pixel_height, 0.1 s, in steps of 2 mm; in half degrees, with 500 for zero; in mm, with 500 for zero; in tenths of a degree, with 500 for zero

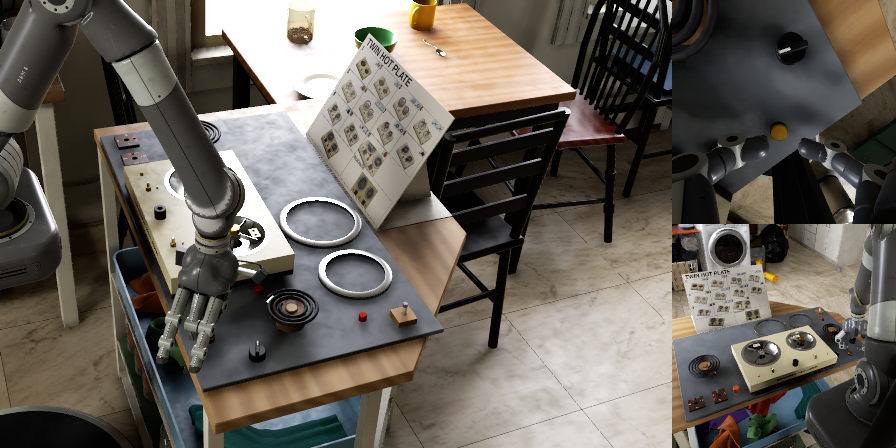R -142 1145 1207, -4 99 -11, -29 -12 -95, 30, tips 0 -28 158, 30 124 157, 0 26 160, -30 124 157. Base. Camera 2050, 5 59 80, 100 -8 0

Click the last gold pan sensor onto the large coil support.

R207328450500500500501t500500500i500500500m500500500r500499501 B500500500
